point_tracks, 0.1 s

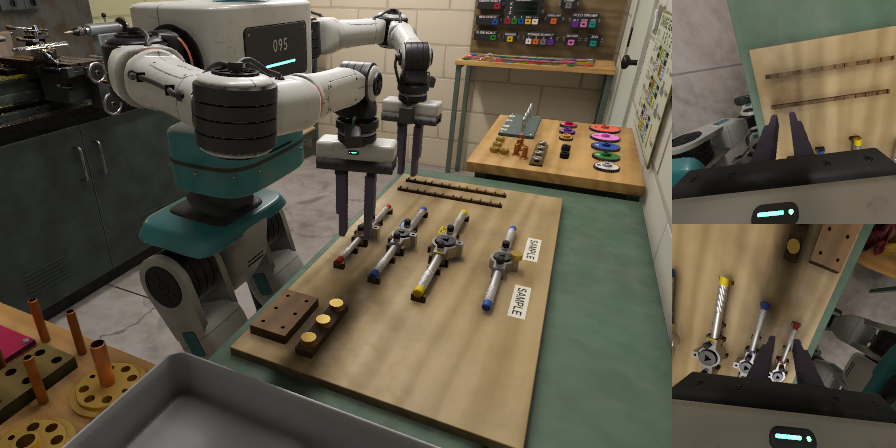R 35 10 878, 0 89 45, -97 -11 23, 33. L 172 -131 1171, 0 90 44, 90 19 -39, 21. Base. Camera 483, 0 -90 -45
0: (355.5, 165.2, 0.825)
1: (368.9, 230.0, 0.872)
2: (340.2, 226.6, 0.884)
10: (410.0, 119.2, 1.118)
11: (414.8, 169.9, 1.163)
12: (398.5, 167.4, 1.179)
base: (0.000, 0.000, 0.000)

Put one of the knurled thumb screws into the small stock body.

0: (348.7, 177.4, 0.774)
1: (363.4, 242.5, 0.831)
2: (332.5, 244.7, 0.824)
10: (409.9, 119.2, 1.118)
11: (414.7, 170.0, 1.163)
12: (398.4, 167.4, 1.179)
